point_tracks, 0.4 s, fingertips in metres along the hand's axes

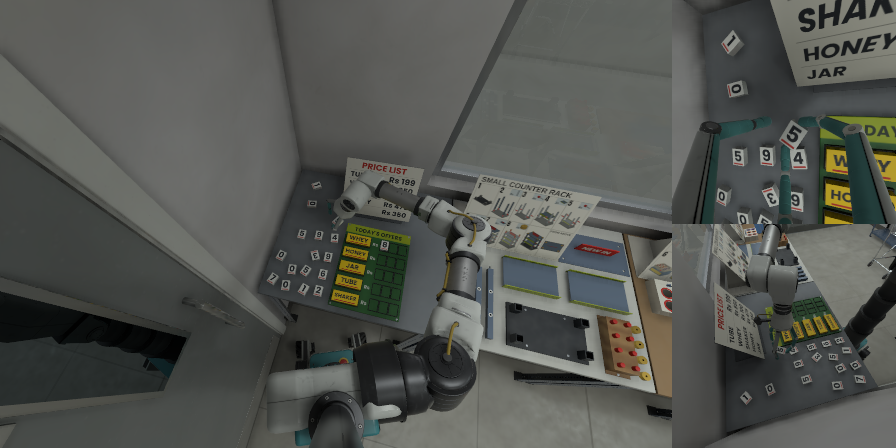R -3 -25 1235, -23 22 95, 66 75 -2, 48, tips 0 -29 199, 25 17 200, -26 18 200. Base. Camera 1155, 0 -46 -89
0: (341.4, 209.6, 1.122)
1: (329.0, 211.0, 1.236)
2: (339.6, 223.1, 1.235)
3 thumb: (0.000, -0.029, 0.199)
4 index: (0.025, 0.017, 0.200)
5 middle: (-0.026, 0.018, 0.200)
base: (0.000, 0.000, 0.000)

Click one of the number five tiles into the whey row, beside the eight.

0: (370.9, 219.3, 1.101)
1: (353.4, 223.4, 1.209)
2: (365.6, 232.3, 1.213)
3 thumb: (0.000, -0.028, 0.200)
4 index: (0.023, 0.014, 0.199)
5 middle: (-0.023, 0.016, 0.199)
